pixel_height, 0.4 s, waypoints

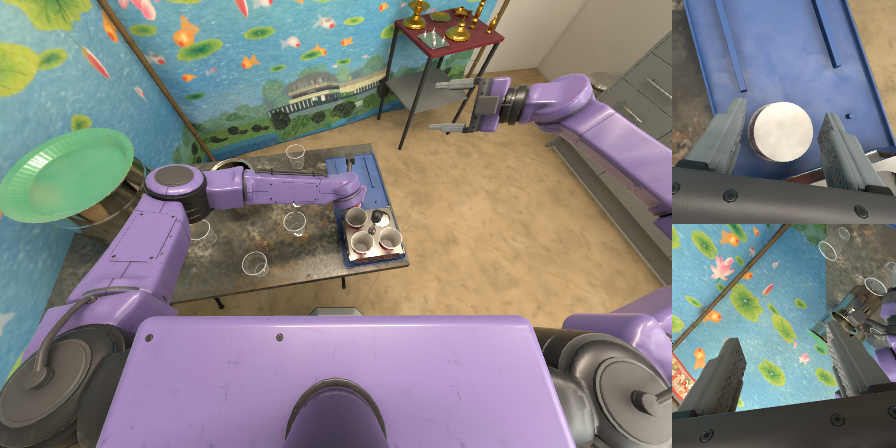R 233 337 466, -82 34 45, 0 79 -61, 71. L 55 620 431, 16 82 55, 96 0 -28, 64. Base. Head 0 63. Camera 698, 0 89 45, 100 0 0

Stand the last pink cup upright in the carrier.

R437106361 L352191069500500500500 B500500500
